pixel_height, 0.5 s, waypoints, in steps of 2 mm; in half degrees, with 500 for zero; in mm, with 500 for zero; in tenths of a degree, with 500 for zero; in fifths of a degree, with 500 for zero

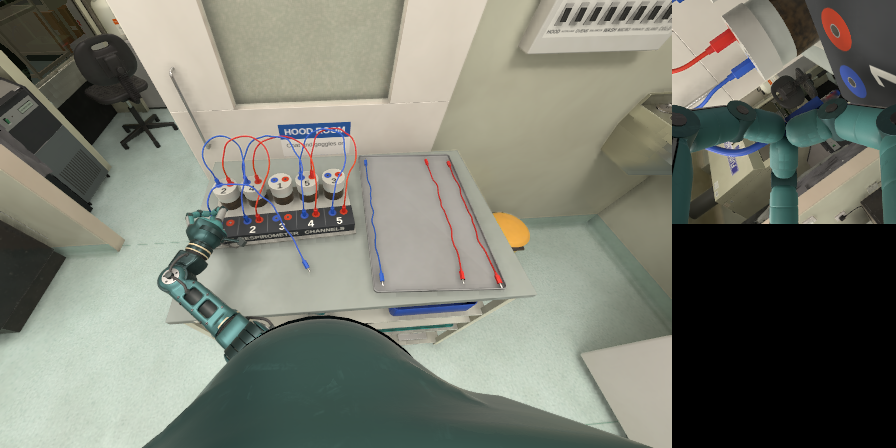R -379 603 471, -26 33 91, -78 47 -40, 4, tips 0 -9 138, 10 5 133, -10 6 138. Base. Head -8 54. Camera 1570, 0 81 58, 100 0 0

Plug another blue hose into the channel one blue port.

R213215477500500499496t500508495i500500500m509495494 B500500500
